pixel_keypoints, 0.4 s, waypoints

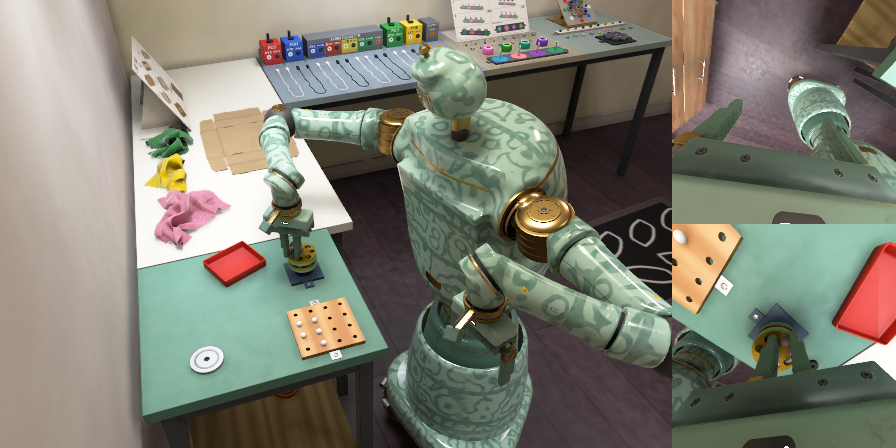R -108 70 1345, 4 81 59, -96 -13 24, 17. L 262 238 994, 11 78 62, -50 -50 71, 110. Base. Camera 924, -4 -81 -59

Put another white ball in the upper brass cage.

R450478487463540488448537488
